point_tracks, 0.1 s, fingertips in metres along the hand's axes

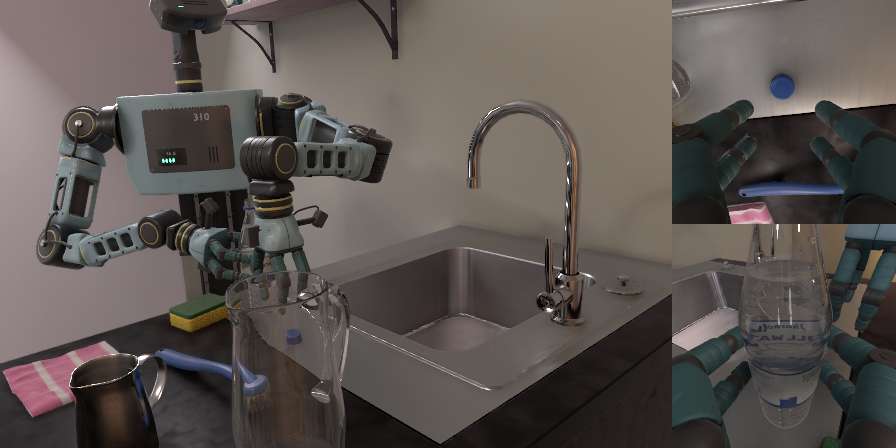R -146 70 1022, 90 28 -32, -39 24 -89, 53, tips 19 -33 130, 19 36 131, -19 36 131, -19 -35 131. L -85 114 886, 7 97 24, 53 17 -83, 50, tips 19 33 131, 19 -33 131, -19 -33 131, -19 33 131. Camera 1306, -6 -97 -24
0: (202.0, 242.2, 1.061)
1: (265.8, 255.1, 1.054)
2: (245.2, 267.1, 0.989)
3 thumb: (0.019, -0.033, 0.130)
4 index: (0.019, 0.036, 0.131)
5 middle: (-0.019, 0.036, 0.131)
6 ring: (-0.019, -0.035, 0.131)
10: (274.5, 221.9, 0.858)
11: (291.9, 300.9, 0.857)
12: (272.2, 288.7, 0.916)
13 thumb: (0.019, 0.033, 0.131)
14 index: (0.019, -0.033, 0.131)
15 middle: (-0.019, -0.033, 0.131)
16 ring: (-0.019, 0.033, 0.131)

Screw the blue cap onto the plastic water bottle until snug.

0: (202.0, 242.2, 1.061)
1: (263.8, 256.2, 1.048)
2: (247.4, 265.8, 0.996)
3 thumb: (0.019, -0.014, 0.126)
4 index: (0.019, 0.007, 0.123)
5 middle: (-0.019, 0.006, 0.123)
6 ring: (-0.019, -0.006, 0.123)
10: (274.7, 230.5, 0.862)
11: (291.6, 309.2, 0.861)
12: (271.7, 296.6, 0.919)
13 thumb: (0.019, 0.034, 0.131)
15 middle: (-0.019, -0.034, 0.131)
